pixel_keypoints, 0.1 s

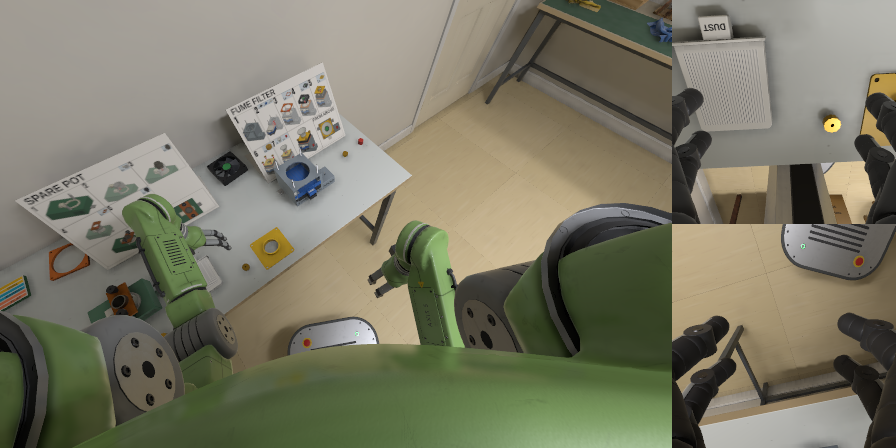R 154 151 675, 0 44 90, -91 37 -19, 79, tips 18 -48 147, 18 47 146, -18 48 147, -18 -48 147. L -406 94 774, 1 45 89, 82 -51 25, 119, tips 18 68 147, 18 -67 147, -18 -67 147, -18 67 147. Base. Camera 850, 0 -45 -89

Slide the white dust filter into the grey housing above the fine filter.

R566562500572569501538594499t500500500i500500500m500500500r500500500 L334534512378535514333576507t500500500i500500500m500500500r500500500 B500500500
